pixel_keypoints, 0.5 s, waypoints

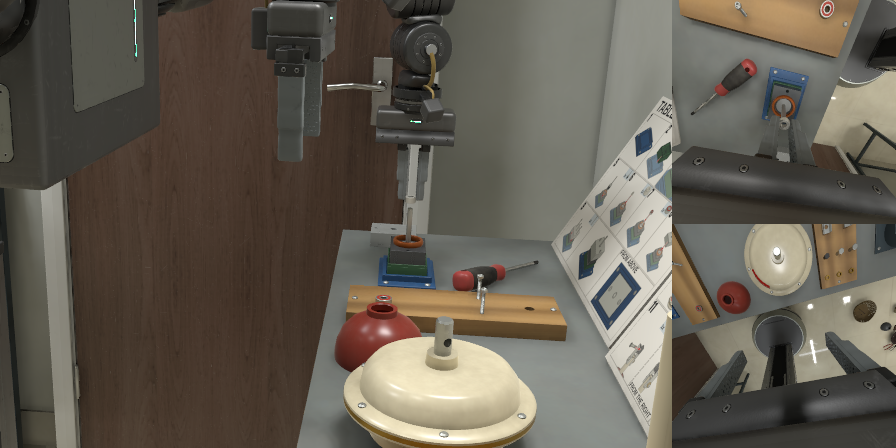R -33 -83 801, -4 96 29, -11 28 -95, 110. L 110 -49 1263, -4 96 29, -100 -6 5, 15. Base. Camera 444, 4 -96 -29

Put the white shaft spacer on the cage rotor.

R467167500 L578338503567458502580459503 B500500500
